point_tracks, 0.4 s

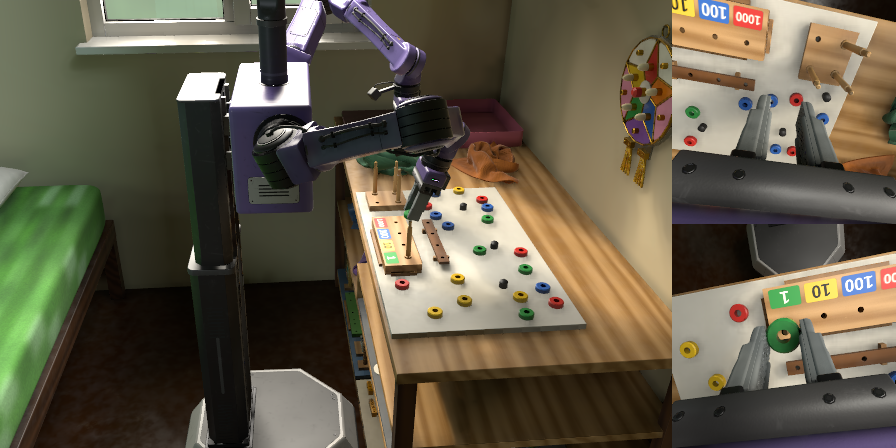R 182 -31 1616, -34 84 42, -9 -48 87, 32. L 180 -224 1808, 0 88 47, -8 -47 88, 28. Base. Camera 920, 0 -88 -48
0: (432.1, 165.8, 1.565)
1: (413.9, 215.2, 1.593)
2: (409.7, 205.1, 1.639)
10: (405.1, 94.5, 1.752)
11: (401.2, 135.2, 1.829)
12: (404.3, 141.7, 1.787)
base: (0.000, 0.000, 0.000)

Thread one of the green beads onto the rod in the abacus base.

0: (432.1, 166.0, 1.565)
1: (413.5, 214.5, 1.598)
2: (410.1, 206.2, 1.635)
10: (402.3, 113.0, 1.833)
11: (398.4, 150.9, 1.912)
12: (401.3, 157.7, 1.870)
